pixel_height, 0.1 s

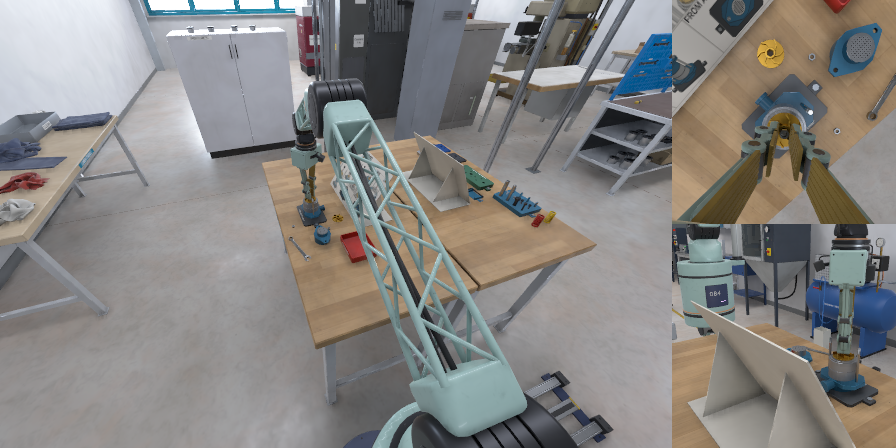R -128 723 1039, 0 100 0, -56 0 -83, 18. Camera 858, 0 66 75, 100 0 0

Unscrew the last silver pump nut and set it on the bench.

R309192135500539500500
